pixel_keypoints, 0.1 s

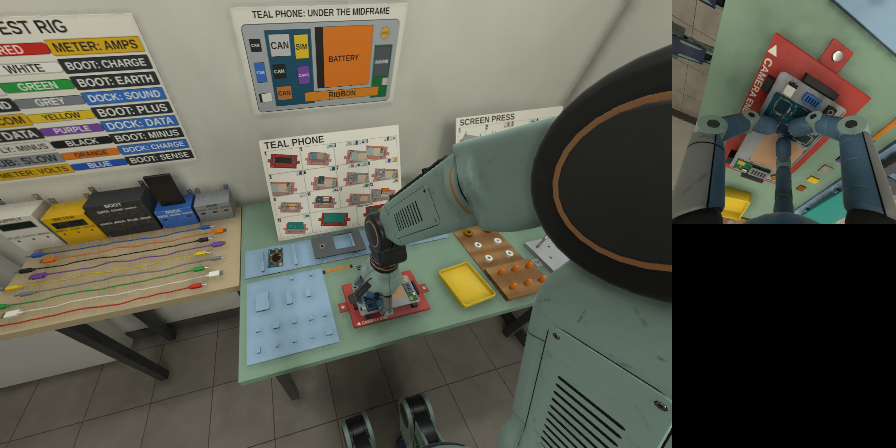R 104 187 623, 2 71 70, -25 -68 69, 17, tips 0 -18 132, 12 7 131, -15 8 132. Base. Head -14 46. Camera 1396, 0 -70 -72

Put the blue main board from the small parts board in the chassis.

R545568499543621495536598503t500499500i504502502m499501501 B500500500
